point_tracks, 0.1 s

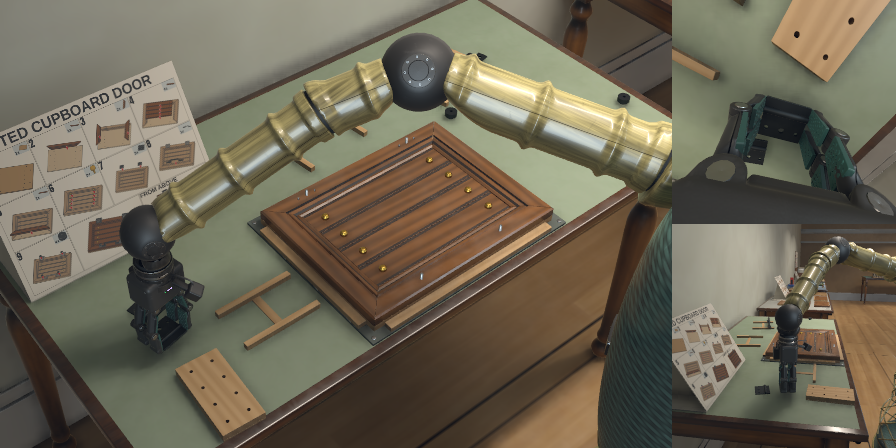R -294 177 1695, -1 71 70, -63 54 -56, 56. Base. Camera 1361, 1 -71 -70
0: (155.2, 279.6, 1.610)
1: (179.0, 313.4, 1.716)
2: (147.0, 340.0, 1.674)
base: (0.000, 0.000, 0.000)

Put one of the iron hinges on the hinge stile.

0: (170.3, 250.1, 1.617)
1: (186.6, 285.6, 1.723)
2: (169.3, 311.6, 1.681)
